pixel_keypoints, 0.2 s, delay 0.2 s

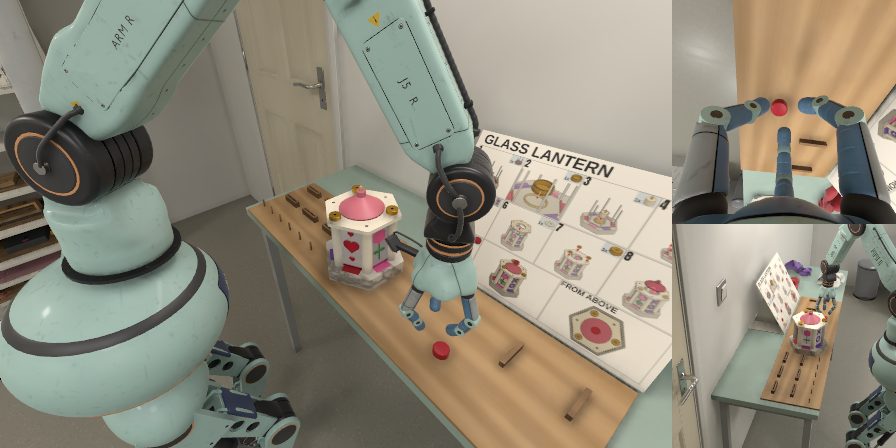R 164 155 518, 7 81 58, 96 -22 19, 39, tips 0 -27 146, 23 13 146, -24 14 146. Base. Camera 513, -7 -81 -58

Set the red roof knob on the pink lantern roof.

R616592492589676491623659493t500500500i500500500m500500500
